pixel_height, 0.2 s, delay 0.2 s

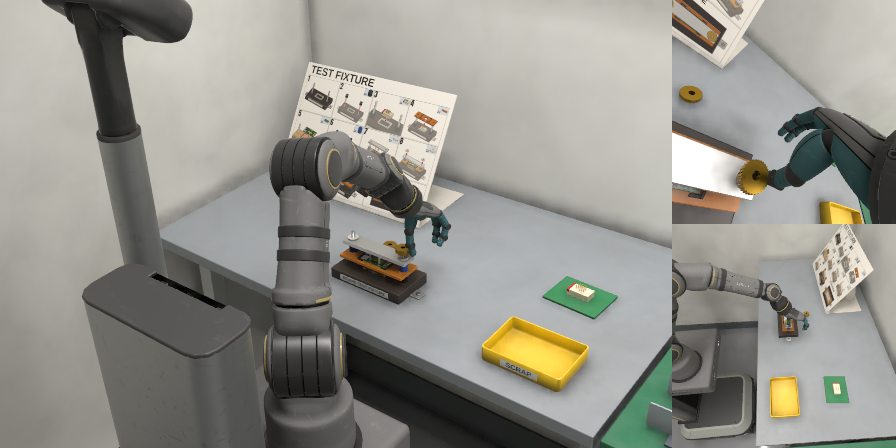R 127 856 1380, 0 100 0, 85 0 53, 49, tips 7 8 104, 20 70 106, 6 71 105. Base. Camera 952, -3 50 86, 100 5 0

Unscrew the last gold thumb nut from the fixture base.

R415239096500502500498t509502501i500500500m500500500 B500500500
